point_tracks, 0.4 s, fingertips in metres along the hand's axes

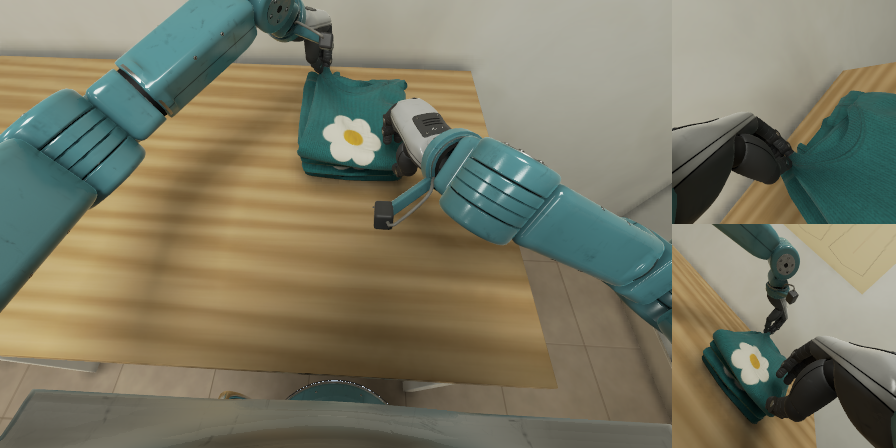R 87 -107 456, -6 11 99, -16 -98 10, 30, tips 15 24 124, 21 69 125, 4 70 125. L -30 -298 592, 8 39 92, -33 88 -34, 0, tips 13 -49 120, 23 -55 125, 6 -53 124. Base. Camera 1267, 0 -51 -86
0: (421.7, 113.8, 0.337)
1: (396.9, 167.4, 0.453)
2: (390.8, 134.8, 0.458)
3 thumb: (0.015, 0.024, 0.124)
4 index: (0.021, 0.069, 0.125)
5 middle: (0.004, 0.070, 0.125)
10: (309.5, 2.5, 0.482)
11: (317.6, 71.5, 0.588)
12: (321.2, 64.2, 0.595)
13 thumb: (0.013, -0.049, 0.120)
14 index: (0.023, -0.055, 0.125)
15 middle: (0.006, -0.053, 0.124)
base: (0.000, 0.000, 0.000)

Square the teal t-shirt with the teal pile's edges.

0: (419.9, 79.3, 0.355)
1: (396.7, 144.7, 0.468)
2: (389.7, 114.3, 0.476)
10: (309.5, 2.5, 0.482)
11: (317.6, 71.5, 0.588)
12: (321.3, 64.2, 0.595)
13 thumb: (0.020, -0.076, 0.104)
14 index: (0.019, -0.029, 0.111)
15 middle: (0.005, -0.043, 0.118)
